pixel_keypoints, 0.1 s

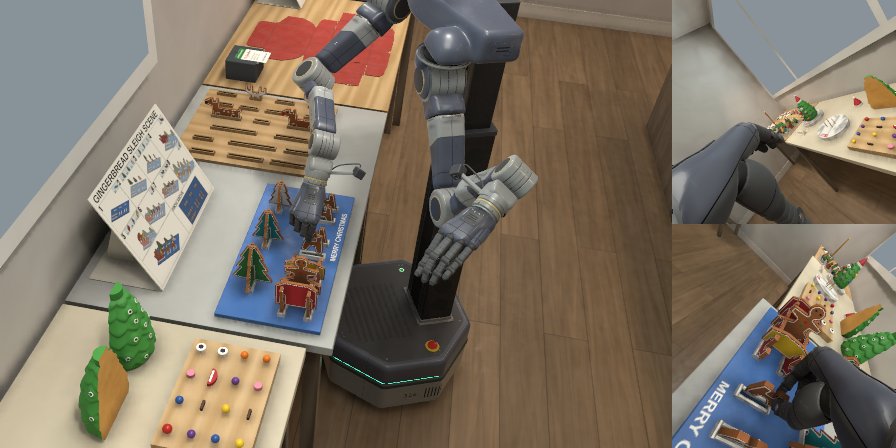R -67 30 1843, -14 72 68, -22 65 -73, 0, tips 16 37 124, 16 56 125, 6 44 68, -10 41 61, -22 40 55. L 192 87 1377, -38 88 30, 57 -3 82, 96, tips 15 12 123, 21 -106 124, 4 -106 125, -13 -107 122, -28 -104 102. Base. Camera 2128, 6 -75 -66

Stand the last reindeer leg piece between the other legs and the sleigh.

R479467500474512502472523499t500504499i501496499m500500500r500500500l500500500 L626484500 B500500500
